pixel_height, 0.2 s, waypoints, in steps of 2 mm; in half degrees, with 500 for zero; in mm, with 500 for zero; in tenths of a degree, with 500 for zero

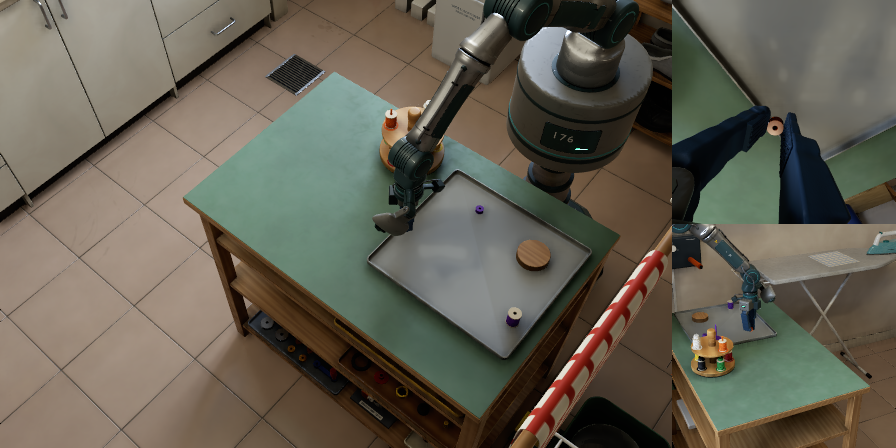R 116 1452 1025, 0 100 0, -6 0 -100, 19. Base. Camera 2331, -3 81 58, 100 4 0

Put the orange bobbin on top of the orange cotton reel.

R403203452501500499494 B500500500
